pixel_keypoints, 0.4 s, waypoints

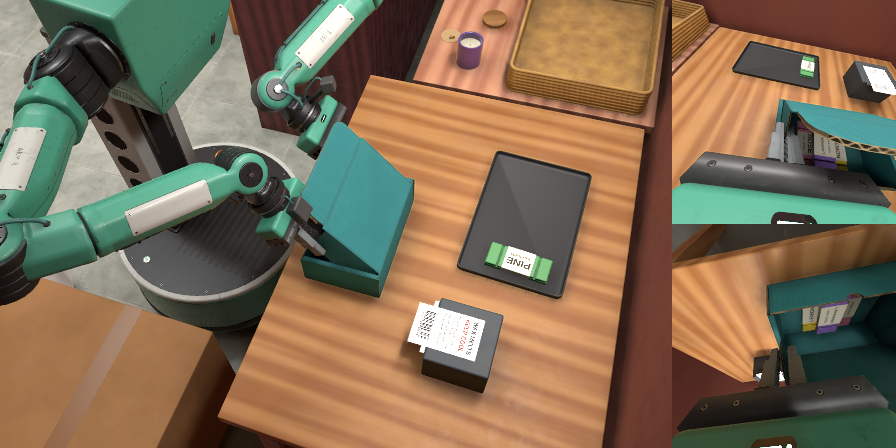R -29 36 1157, 59 58 56, 32 -81 50, 12. L 50 -131 1255, 80 53 30, -34 80 -50, 2. Base. Camera 1103, -7 -55 -83

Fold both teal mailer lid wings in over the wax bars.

R437471504478544502484518504 L474345506521406503526389505 B500500500
